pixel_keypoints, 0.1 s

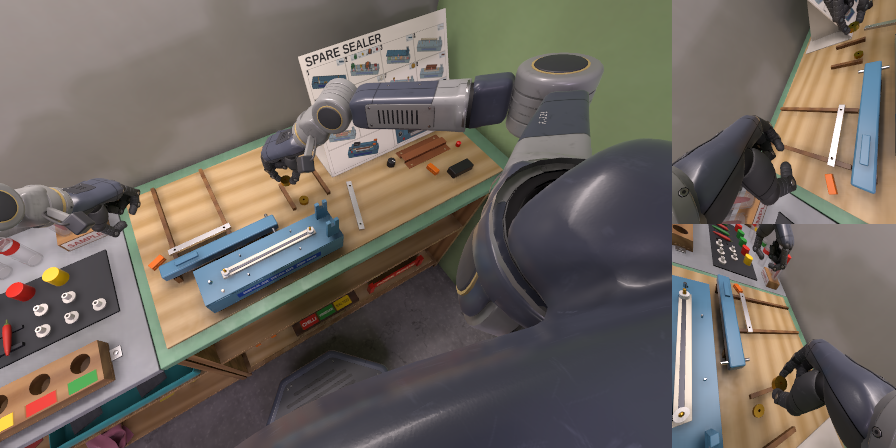R -114 -102 695, 0 49 87, -97 -20 11, 8, tips 15 31 124, 15 64 126, 6 44 65, -10 41 57, -22 40 52. L -423 -7 635, 0 50 87, -26 84 -48, 8, tips 17 -30 106, 18 -63 107, 7 -43 74, -10 -40 66, -21 -39 59. Base. Head -30 60. Camera 683, 0 -50 -87

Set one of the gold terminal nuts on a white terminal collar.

R443388419458448432448448430t502513496i502486495m500501498r500500500l500500499 L255440500t500500499i500500500m500500500r500500500l500500500 B500500500
